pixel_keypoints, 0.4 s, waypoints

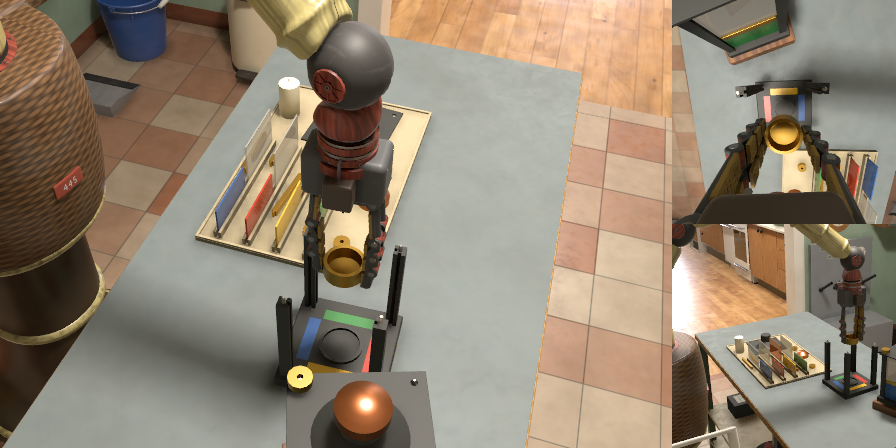R 10 43 897, -1 69 72, -97 -19 16, 50. Base. Camera 881, 2 -69 -72

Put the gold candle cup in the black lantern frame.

R506530582528629575482615573 B500500500
